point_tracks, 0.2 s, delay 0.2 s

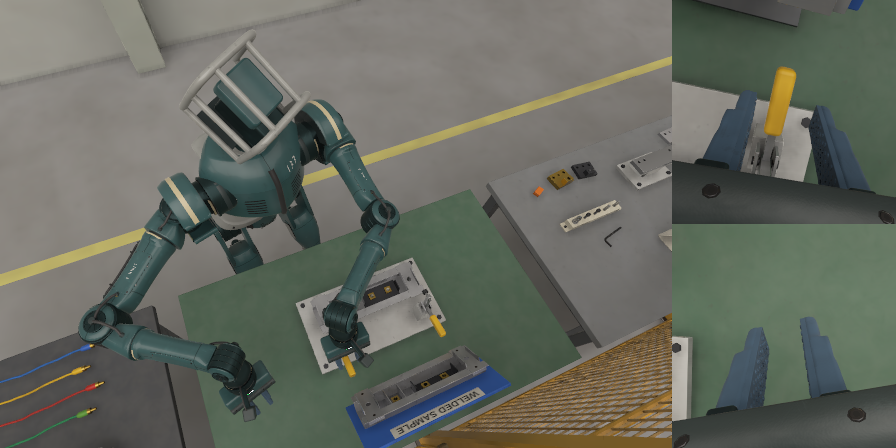R -178 435 952, 23 72 66, -79 53 -31, 25. L 34 354 1025, 11 71 70, -92 34 -20, 40. Base. Camera 2067, 3 -46 -89
0: (242.4, 380.7, 0.873)
1: (269.2, 397.0, 0.959)
2: (253.4, 409.6, 0.945)
10: (343.5, 335.9, 0.941)
11: (337.2, 364.3, 1.019)
12: (358.5, 354.7, 1.031)
base: (0.000, 0.000, 0.000)

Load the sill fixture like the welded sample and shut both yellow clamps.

0: (242.4, 380.6, 0.873)
1: (269.2, 396.8, 0.959)
2: (253.4, 409.5, 0.945)
10: (345.3, 342.0, 0.955)
11: (339.0, 369.6, 1.032)
12: (360.0, 360.1, 1.044)
